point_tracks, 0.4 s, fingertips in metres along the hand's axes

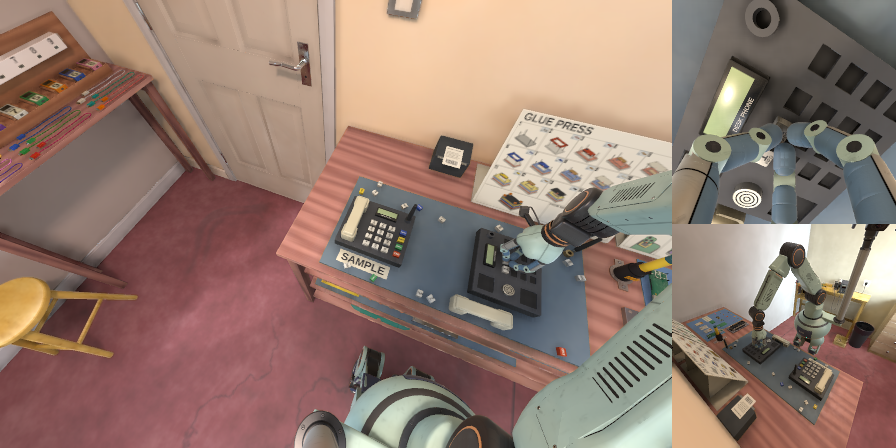R 494 99 679, -1 48 88, 92 34 -18, 6, tips 0 -10 147, 10 6 147, -9 6 147. Base. Camera 1507, 0 -48 -88
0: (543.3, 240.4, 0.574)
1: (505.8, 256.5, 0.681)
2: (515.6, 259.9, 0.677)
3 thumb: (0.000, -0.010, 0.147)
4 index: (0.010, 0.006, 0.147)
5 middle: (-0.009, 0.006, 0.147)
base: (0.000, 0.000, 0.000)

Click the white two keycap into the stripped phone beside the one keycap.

0: (544.8, 239.2, 0.569)
1: (508.0, 256.0, 0.676)
2: (515.6, 258.6, 0.672)
3 thumb: (0.000, -0.007, 0.144)
4 index: (0.005, 0.003, 0.142)
5 middle: (-0.004, 0.002, 0.142)
